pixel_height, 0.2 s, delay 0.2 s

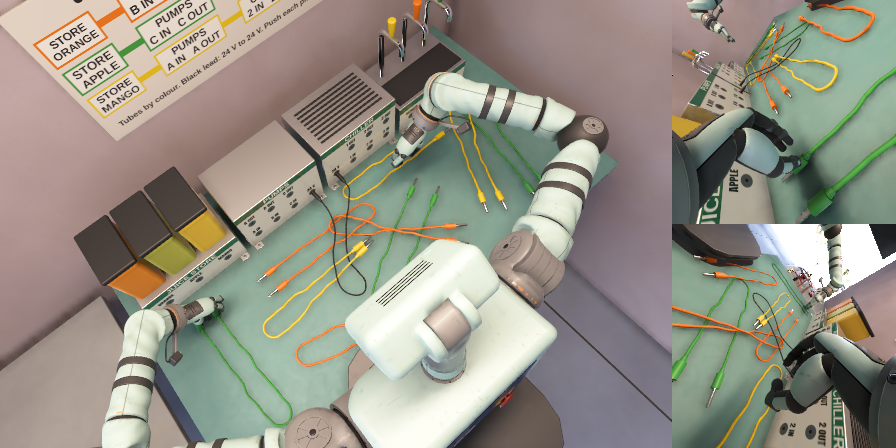R 70 956 569, -8 99 8, -77 -1 -64, 13, tips 15 22 91, 14 57 92, 5 37 62. L -415 1057 220, -5 100 7, -76 1 -65, 17, tips 13 -25 104, 18 -54 105, 3 -55 106. Base. Camera 1104, -10 92 39, 99 10 0

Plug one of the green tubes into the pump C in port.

R404159147500500500501t500500500i500501500m500500500 L214314037500500500502t500502500i500499500m500499500 B500500500
